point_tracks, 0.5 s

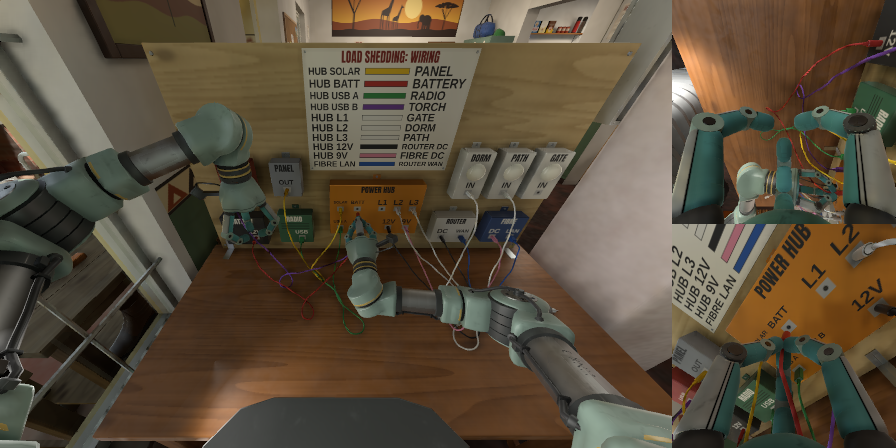R 69 -5 677, -2 -71 70, 17 69 71, 1, tips 0 -10 145, 7 4 145, -7 4 144. L -199 28 537, 0 81 59, -51 -51 70, 26, tips 0 21 133, 18 -10 132, -19 -11 132. Base. Head 0 36. Camera 608, 0 -81 -59
0: (362.0, 253.4, 0.593)
1: (357.6, 218.8, 0.669)
2: (358.2, 223.6, 0.684)
3: (0.000, -0.010, 0.145)
4: (0.007, 0.004, 0.145)
5: (-0.007, 0.004, 0.144)
10: (239.6, 189.9, 0.466)
11: (249.9, 229.6, 0.553)
12: (254.6, 240.1, 0.521)
13: (0.000, 0.021, 0.133)
14: (0.018, -0.010, 0.132)
15: (-0.019, -0.011, 0.132)
base: (0.000, 0.000, 0.000)
head: (0.001, 0.628)

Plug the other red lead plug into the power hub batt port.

0: (361.3, 249.8, 0.604)
1: (357.0, 216.2, 0.680)
2: (357.6, 221.0, 0.695)
3: (0.000, 0.003, 0.138)
4: (-0.010, -0.006, 0.133)
5: (0.009, -0.005, 0.133)
10: (239.7, 190.0, 0.466)
11: (250.0, 229.6, 0.553)
12: (254.7, 240.1, 0.521)
14: (0.017, -0.010, 0.132)
